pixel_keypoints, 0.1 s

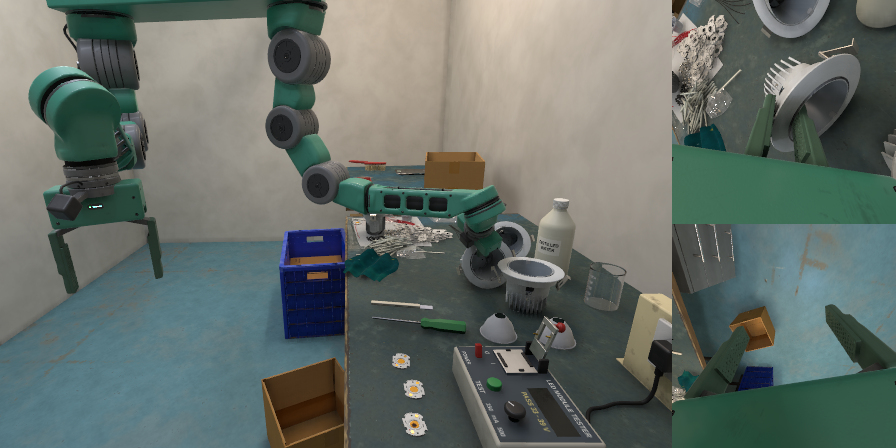R -330 78 561, 3 95 30, -93 14 -34, 104. L 384 71 1020, 28 46 84, 45 71 -54, 22. Base. Camera 480, -3 -95 -31

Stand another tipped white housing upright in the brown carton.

L640501495641535501636527490 B500500500
